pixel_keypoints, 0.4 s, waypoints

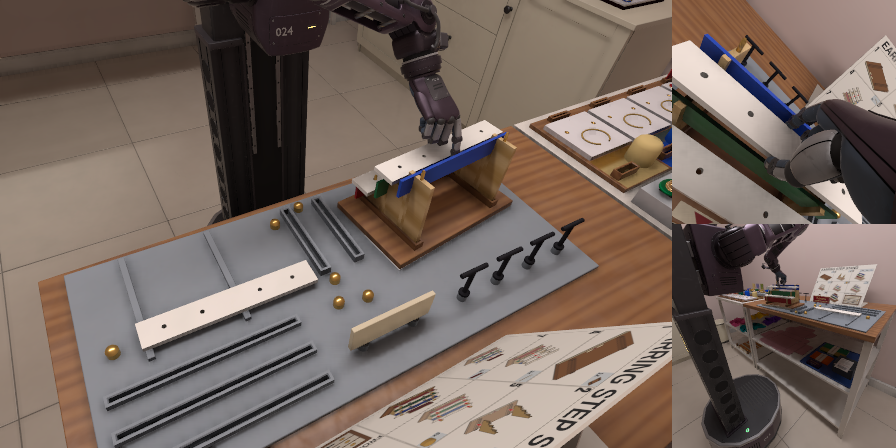R 168 -142 782, -9 69 72, 57 63 -53, 15, tips 18 35 103, 18 87 104, 5 37 62, -8 34 55, -18 33 50. Base. Camera 1399, 8 -69 -72

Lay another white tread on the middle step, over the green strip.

R610301521588387514596396524t501508497i500493502m500500500r500500500l500500500 B500500500
